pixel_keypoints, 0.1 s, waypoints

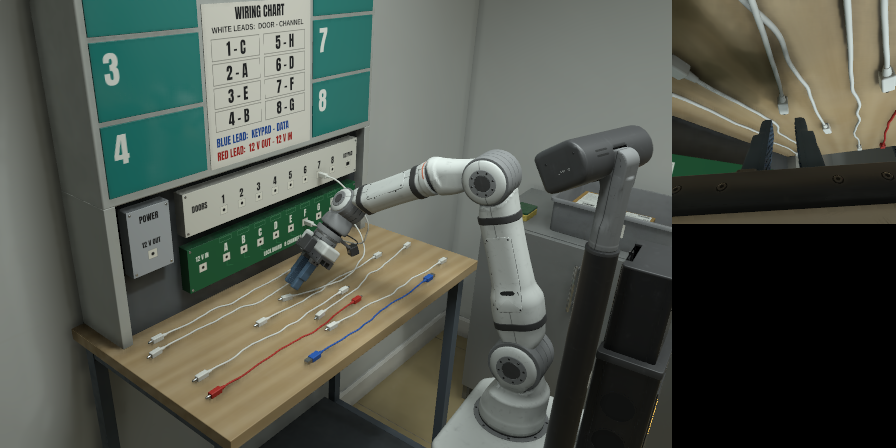R -101 137 1473, -60 80 1, 50 37 -79, 22. Base. Camera 774, 2 -91 -41

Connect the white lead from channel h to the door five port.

R484535502450589502458601502 B500500500
